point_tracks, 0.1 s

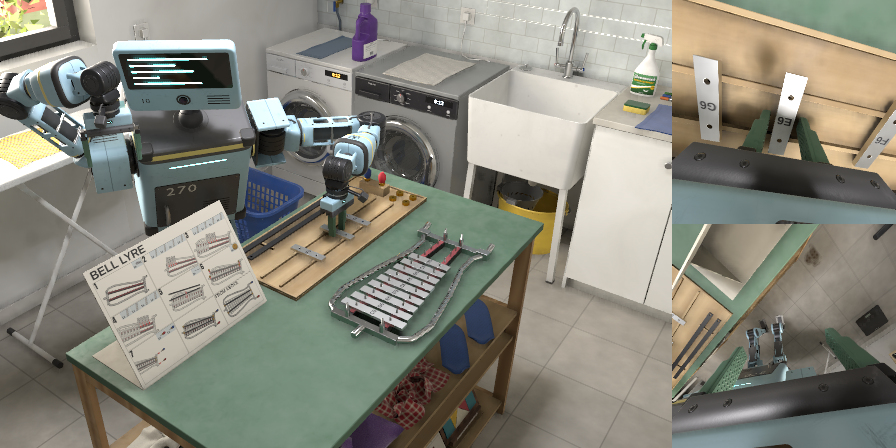R -561 -167 1754, 0 86 51, -93 18 -31, 110. L 3 17 2140, -1 86 51, -59 41 -69, 38. Base. Camera 1145, 0 -86 -51
0: (105.7, 112.5, 1.692)
1: (139.8, 153.1, 1.774)
2: (86.9, 161.0, 1.734)
10: (336.4, 194.2, 2.078)
11: (330.3, 232.3, 2.119)
12: (341.5, 224.6, 2.160)
base: (0.000, 0.000, 0.000)

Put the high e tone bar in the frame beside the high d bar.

10: (336.4, 194.2, 2.078)
11: (334.0, 229.7, 2.132)
12: (337.9, 227.0, 2.146)
